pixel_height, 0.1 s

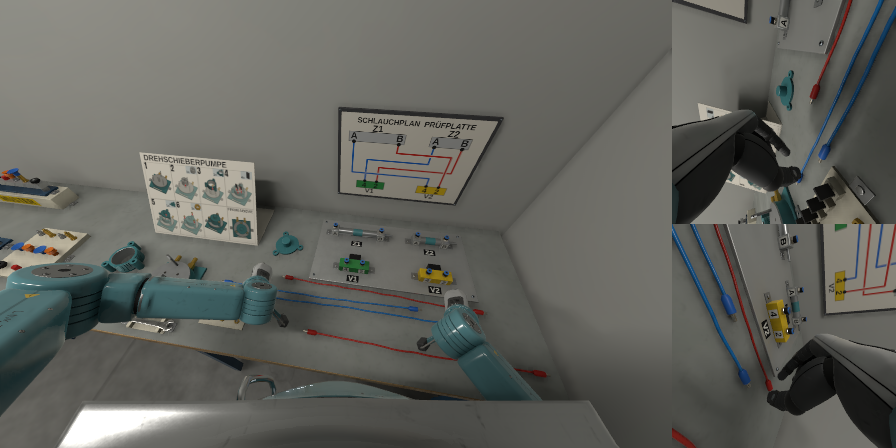R 343 613 208, 60 80 -10, 13 2 99, 11, tips 15 29 124, 15 65 125, 6 44 74. L -247 612 296, -60 79 8, -15 -2 -99, 11, tips 15 -29 124, 15 -65 125, 6 -44 74. Base. Head 0 49. Camera 688, 0 75 66, 100 0 0

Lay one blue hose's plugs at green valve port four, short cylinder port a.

R463316071500499500501t500500500i500501500m500500500 L251285071500500500501t500500500i500500500m500500500 E500500
